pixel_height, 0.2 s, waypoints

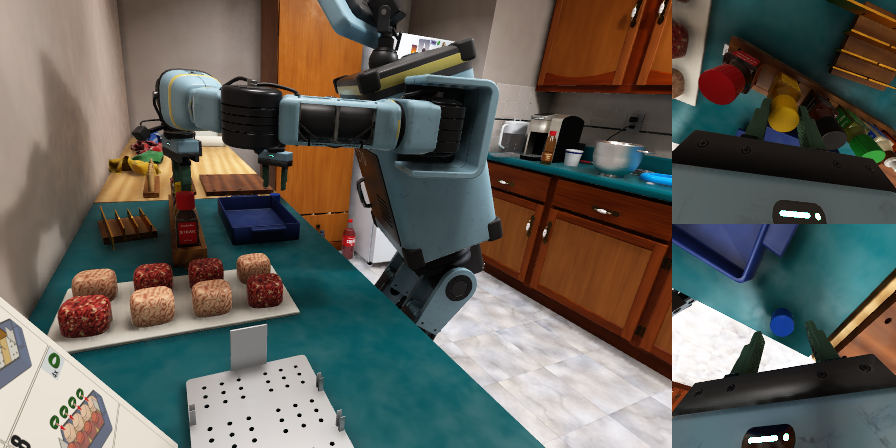R -195 312 1288, -1 100 1, -94 -1 35, 58. L -345 232 857, 0 100 1, -63 -1 77, 36. Base. Camera 378, 2 32 95, 100 -7 0

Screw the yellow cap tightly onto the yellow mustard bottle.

R273184067 L181189144500555501494 B500500500
